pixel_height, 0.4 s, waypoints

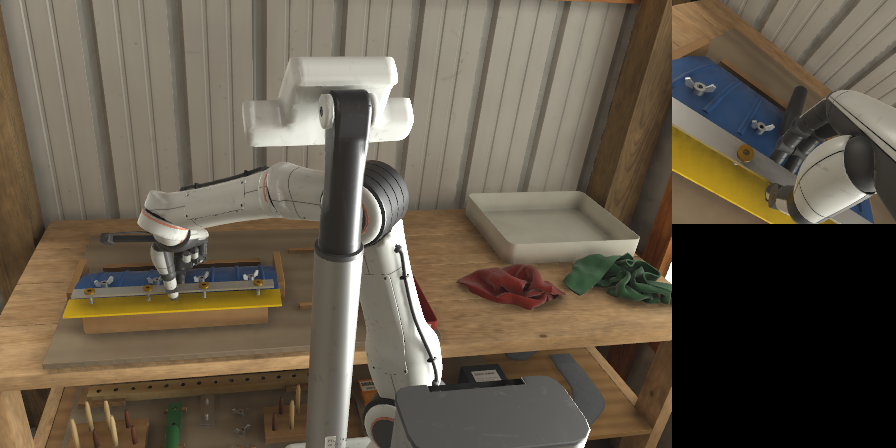R -315 743 1074, 0 100 5, -16 -5 99, 22, tips 21 46 176, 33 89 178, 8 90 178, -15 61 80, -31 59 73. Base. Camera 861, 3 47 88, 100 -6 0

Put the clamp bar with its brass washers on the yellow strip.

R173286115500500500486t503522493i499489497m500488495r500500500l501500500 B500500500
